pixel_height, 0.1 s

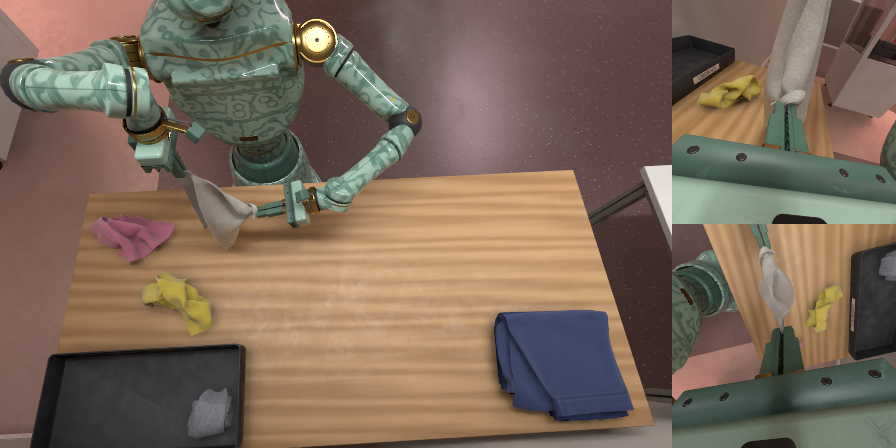R -320 670 378, 1 100 -8, 6 -8 -100, 2. L -198 902 385, -97 18 -15, -15 -1 99, 2. Base. Camera 1108, 0 93 36, 100 0 0

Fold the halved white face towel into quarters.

R178169438500500500499 L260211206500500500498 B500500500
